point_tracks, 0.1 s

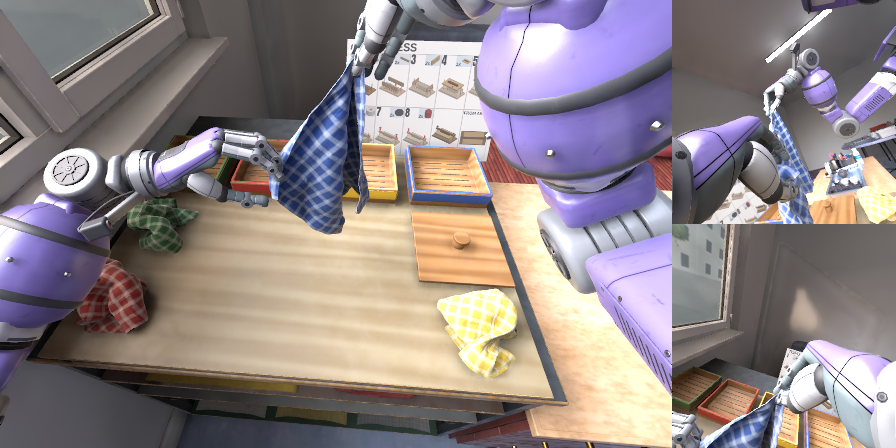R 27 -185 334, -35 33 88, 11 -91 39, 0, tips 15 42 124, 22 50 125, 4 47 125, -13 47 122. L -97 -53 409, 83 34 45, -54 72 44, 33, tips 16 -23 125, 21 -71 126, 4 -71 126, -13 -71 121. Base. Head 0 50. Camera 540, 0 -64 -77
0: (423.3, -62.9, 0.229)
1: (358.0, 67.8, 0.330)
2: (359.5, 55.6, 0.338)
3: (0.015, 0.042, 0.124)
4: (0.022, 0.050, 0.125)
5: (0.004, 0.047, 0.125)
6: (-0.013, 0.047, 0.122)
10: (173.9, 145.7, 0.355)
11: (257.9, 199.4, 0.420)
12: (274.2, 170.1, 0.397)
13: (0.016, -0.023, 0.125)
14: (0.021, -0.071, 0.126)
15: (0.004, -0.071, 0.126)
16: (-0.013, -0.071, 0.121)
base: (0.000, 0.000, 0.000)
head: (0.002, 0.872)

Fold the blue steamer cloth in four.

0: (423.4, -63.0, 0.229)
1: (358.2, 67.8, 0.330)
2: (359.6, 55.5, 0.338)
3: (0.022, 0.082, 0.099)
4: (0.018, 0.024, 0.111)
5: (0.006, 0.034, 0.117)
10: (164.3, 147.5, 0.356)
11: (250.8, 200.3, 0.417)
12: (265.5, 170.0, 0.398)
13: (0.015, -0.024, 0.125)
14: (0.021, -0.070, 0.126)
15: (0.004, -0.070, 0.125)
head: (0.001, 0.872)
